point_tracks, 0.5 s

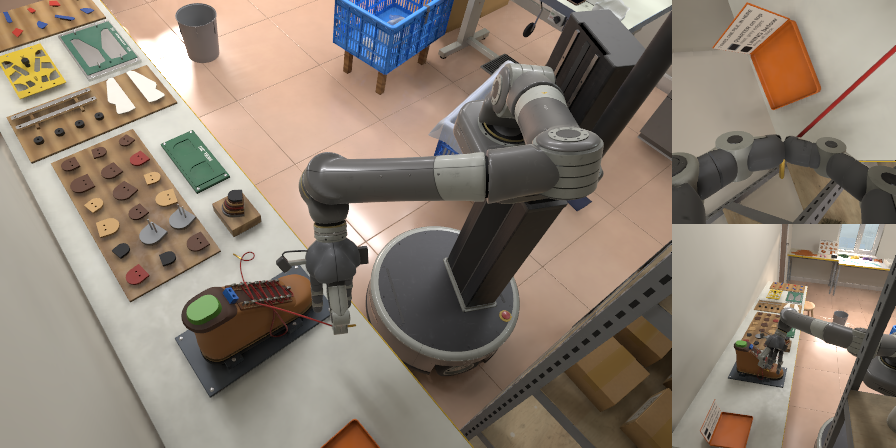R 4 194 921, 7 97 25, -12 -24 96, 0, tips 0 -11 158, 30 106 171, 0 8 161, -30 106 171. Base. Camera 1128, 5 -57 -82
0: (332.4, 265.6, 0.891)
1: (337.8, 327.8, 0.911)
2: (336.5, 323.1, 0.930)
3: (0.000, -0.011, 0.158)
4: (0.030, 0.106, 0.171)
5: (0.000, 0.008, 0.161)
6: (-0.030, 0.106, 0.171)
base: (0.000, 0.000, 0.000)

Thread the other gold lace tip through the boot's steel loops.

0: (356.7, 279.7, 0.788)
1: (373.8, 354.6, 0.766)
2: (378.2, 351.5, 0.784)
3: (0.000, -0.008, 0.156)
4: (0.030, 0.111, 0.168)
5: (0.000, 0.001, 0.157)
6: (-0.030, 0.100, 0.173)
